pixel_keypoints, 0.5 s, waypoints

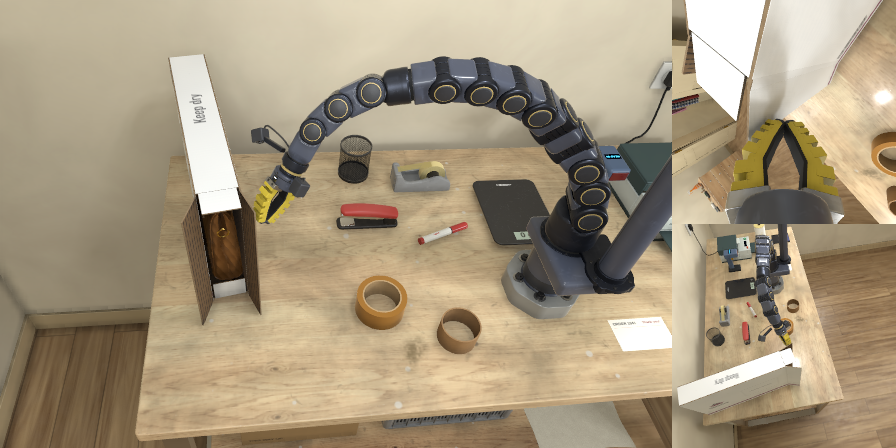R -122 -18 964, -50 78 37, 63 4 78, 0. Camera 1878, 7 -67 -74

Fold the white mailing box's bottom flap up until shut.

R463455652427515659436517654
